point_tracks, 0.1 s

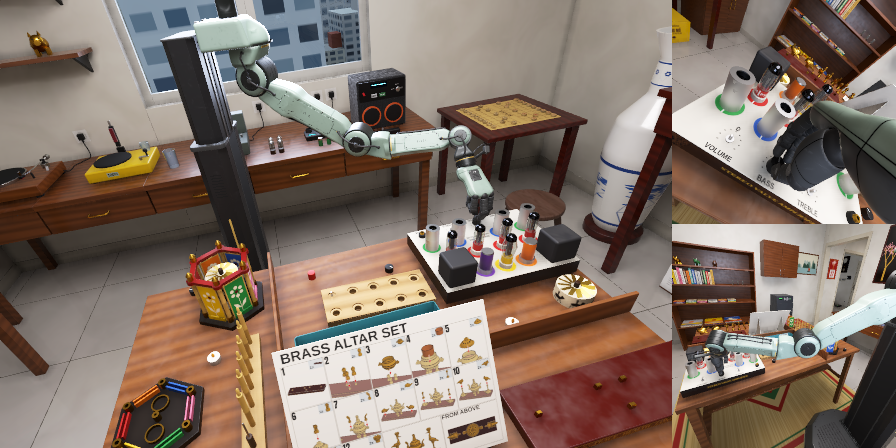R 484 -37 1235, 11 82 56, 22 53 -82, 10, tips 20 41 149, 31 70 150, 8 71 150, -13 48 80. Base. Camera 818, -10 -82 -56
0: (480.7, 180.9, 1.168)
1: (474.3, 209.8, 1.247)
2: (479.1, 214.3, 1.222)
3: (0.020, 0.041, 0.149)
4: (0.031, 0.070, 0.150)
5: (0.008, 0.071, 0.150)
6: (-0.013, 0.048, 0.080)
base: (0.000, 0.000, 0.000)

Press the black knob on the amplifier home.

0: (480.7, 180.9, 1.168)
1: (474.7, 210.3, 1.245)
2: (478.6, 213.8, 1.225)
3: (0.020, 0.045, 0.148)
4: (0.031, 0.068, 0.149)
5: (0.008, 0.069, 0.149)
